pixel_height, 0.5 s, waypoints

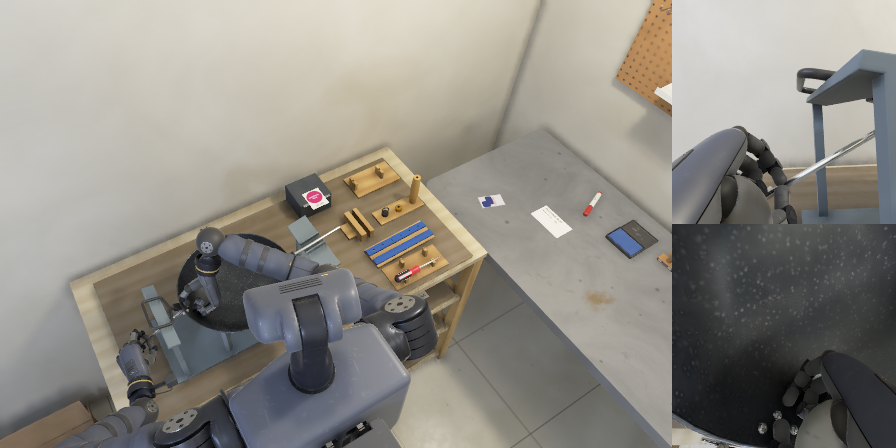R -369 1309 741, -72 53 -44, 63 76 -12, 6, tips 18 32 107, 18 62 108, 6 43 74, -10 40 66, -21 39 60. L -480 1383 693, 8 55 83, 63 62 -47, 0, tips 17 -41 105, 19 -56 107, 7 -45 63, -10 -43 56, -22 -41 51. Base. Camera 1478, 1 78 62, 100 -2 0

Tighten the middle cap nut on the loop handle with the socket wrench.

R187308169500500500501t500500500i500500500m500500499r500500500l500500500 L148336098521487512501t505479487i509529467m500500500r500501499l501501501 B500500500
